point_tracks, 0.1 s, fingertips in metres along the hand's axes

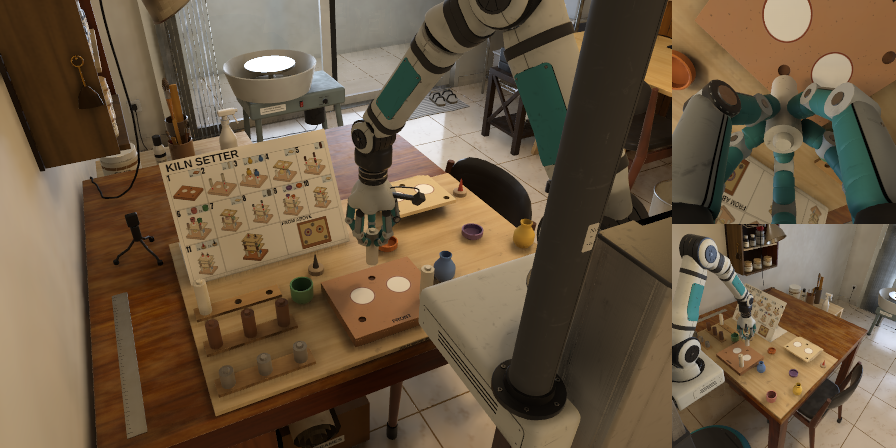R 81 29 1185, 3 82 57, -96 19 -22, 21, tips 0 -19 144, 17 -6 144, 11 15 144, -11 15 144, -18 -6 144. Base. Camera 860, -4 -82 -57
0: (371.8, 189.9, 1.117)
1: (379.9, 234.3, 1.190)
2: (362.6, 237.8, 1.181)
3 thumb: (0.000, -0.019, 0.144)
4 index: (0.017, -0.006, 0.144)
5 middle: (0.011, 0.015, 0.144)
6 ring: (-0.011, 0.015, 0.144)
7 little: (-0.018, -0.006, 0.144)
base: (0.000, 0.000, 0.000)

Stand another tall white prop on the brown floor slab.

0: (371.4, 195.6, 1.124)
1: (376.4, 240.0, 1.196)
2: (365.3, 242.4, 1.190)
3 thumb: (0.000, 0.005, 0.128)
4 index: (-0.015, 0.005, 0.118)
5 middle: (-0.009, -0.012, 0.119)
6 ring: (0.009, -0.013, 0.118)
7 little: (0.014, 0.005, 0.119)
